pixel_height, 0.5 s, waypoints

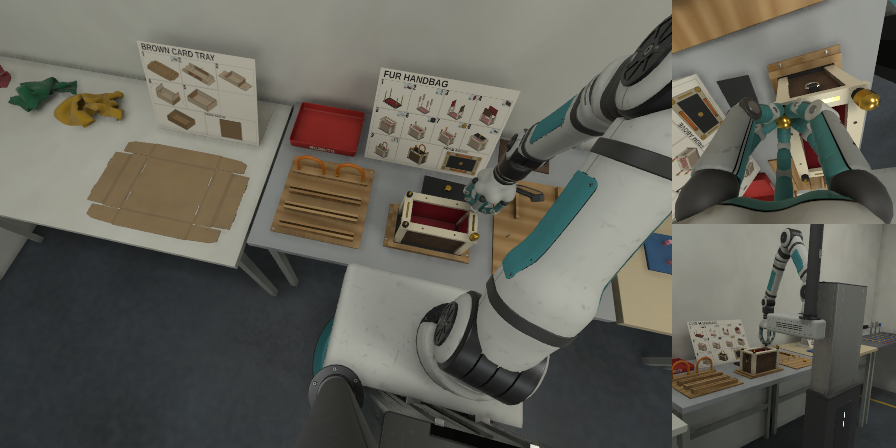R 407 783 397, 0 100 0, -99 0 -15, 15, tips 0 -14 146, 13 -3 146, 10 12 146, -10 14 146, -15 -5 145. Base. Camera 938, 0 92 39, 100 0 0

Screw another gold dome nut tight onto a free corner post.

R477203155501621500485t500517490i474505482m481481483r517479482l521511484
